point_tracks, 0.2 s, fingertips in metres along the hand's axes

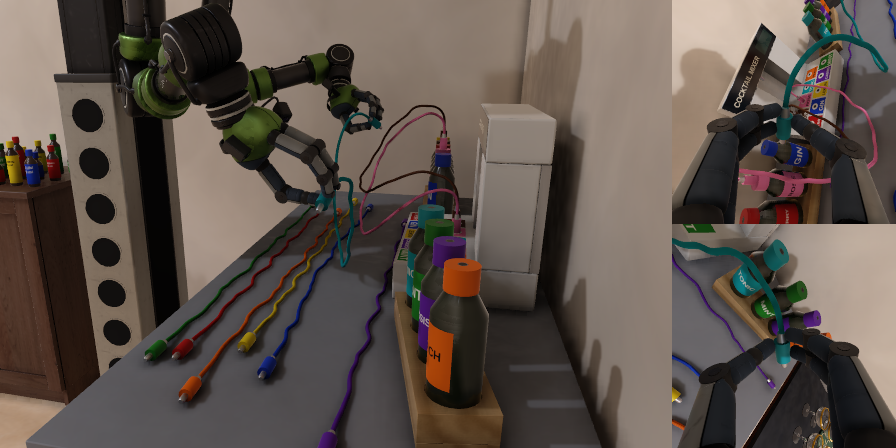R -17 -44 682, 79 61 2, 46 -57 -68, 11, tips 0 -17 144, 12 10 146, -12 12 146. L 81 -243 1208, 51 52 -68, -58 79 17, 11, tips 0 16 144, 12 -11 146, -12 -14 146. Base. Camera 396, 0 -96 -29
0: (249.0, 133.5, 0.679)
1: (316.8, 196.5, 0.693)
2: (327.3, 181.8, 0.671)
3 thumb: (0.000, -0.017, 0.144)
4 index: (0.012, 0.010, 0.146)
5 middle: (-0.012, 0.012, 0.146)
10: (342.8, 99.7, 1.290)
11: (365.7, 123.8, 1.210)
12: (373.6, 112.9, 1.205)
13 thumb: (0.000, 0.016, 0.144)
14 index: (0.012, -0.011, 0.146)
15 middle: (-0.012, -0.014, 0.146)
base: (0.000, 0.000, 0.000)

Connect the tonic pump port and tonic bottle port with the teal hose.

0: (255.5, 122.1, 0.684)
1: (329.8, 175.6, 0.696)
2: (335.3, 166.4, 0.681)
3 thumb: (0.000, -0.011, 0.142)
4 index: (0.012, 0.004, 0.144)
5 middle: (-0.012, 0.007, 0.144)
10: (342.1, 112.5, 1.238)
11: (363.6, 129.3, 1.142)
12: (369.6, 122.3, 1.141)
13 thumb: (0.000, 0.007, 0.141)
14 index: (0.012, -0.004, 0.143)
15 middle: (-0.012, -0.005, 0.143)
